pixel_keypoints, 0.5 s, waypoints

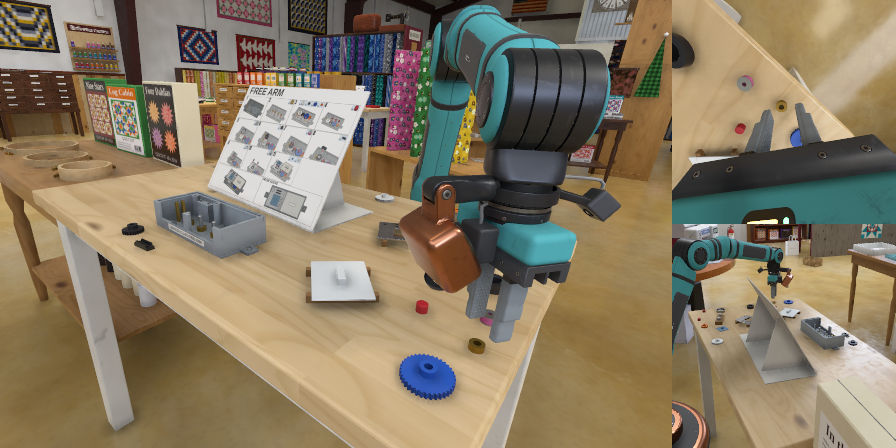R 166 102 394, -4 93 36, 27 36 -89, 32. Base. Camera 277, 4 -93 -36

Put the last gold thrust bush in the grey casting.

R662504527 B500500500
